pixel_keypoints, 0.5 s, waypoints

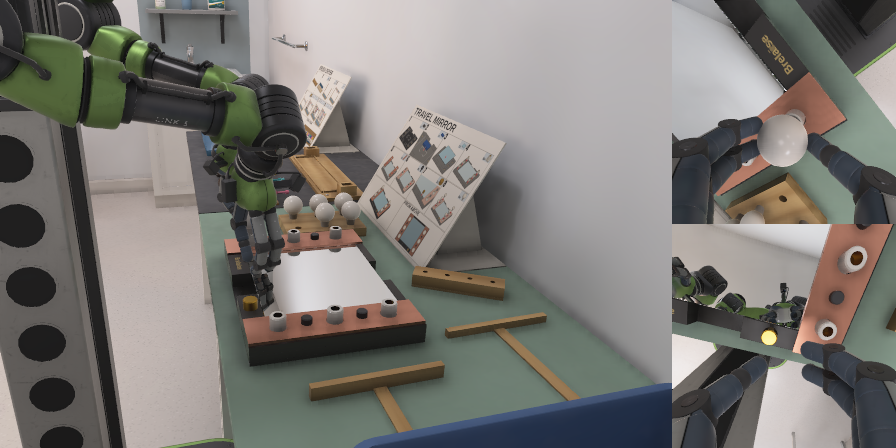R -126 53 865, -2 93 37, 58 31 -75, 31, tips 0 -24 145, 12 23 146, -12 23 146. L -176 -18 1121, 21 95 23, -83 5 55, 37, tips 0 27 145, 12 -27 147, -12 -27 146. Base. Camera 505, 3 -93 -37

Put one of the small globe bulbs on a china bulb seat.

R416440500412542498425558502t500500500i500501500m500500500 L417397513418484506410487498t500488497i500510498m500510497 B500500500
